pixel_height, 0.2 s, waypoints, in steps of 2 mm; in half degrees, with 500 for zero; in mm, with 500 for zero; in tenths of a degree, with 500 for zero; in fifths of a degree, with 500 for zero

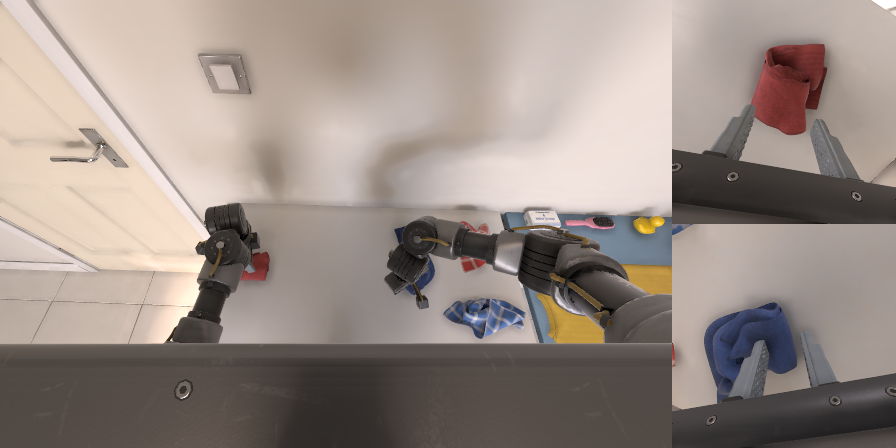R 203 828 283, 19 97 12, -82 23 -53, 35. L -243 771 335, 0 100 0, -17 0 98, 60. Base. Head 0 60. Camera 1618, 0 87 50, 100 0 0

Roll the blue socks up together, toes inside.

R405281395 L249257423500500500500 B500500500 E502499
